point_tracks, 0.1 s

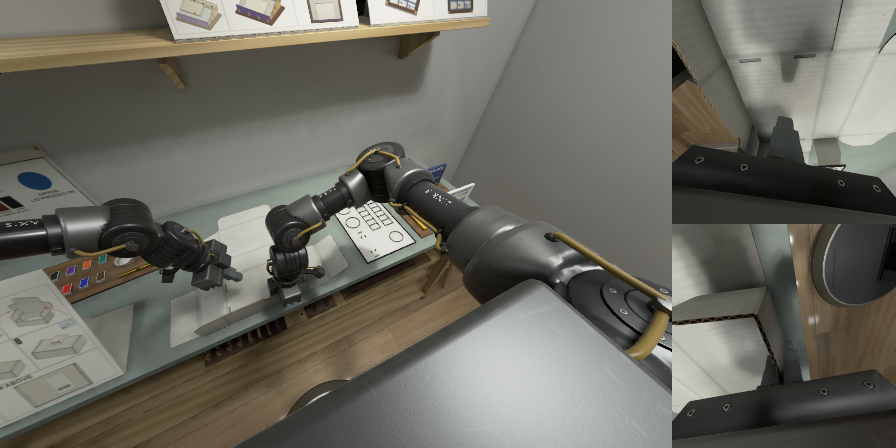R -151 215 653, -21 67 71, 43 72 -55, 3. L -275 147 623, 32 51 80, -17 -80 58, 0. Base. Head -25 48. Camera 651, 0 -67 -74
0: (285.5, 276.3, 0.567)
1: (282.0, 293.5, 0.659)
2: (284.3, 300.5, 0.646)
10: (201.6, 259.6, 0.527)
11: (236.2, 272.5, 0.629)
12: (235.6, 279.2, 0.617)
base: (0.000, 0.000, 0.000)
head: (-0.434, 0.841)

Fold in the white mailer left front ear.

0: (286.1, 278.2, 0.577)
1: (282.9, 295.6, 0.667)
2: (284.9, 301.7, 0.656)
10: (194.9, 272.0, 0.497)
11: (230.3, 284.7, 0.599)
12: (227.3, 292.2, 0.588)
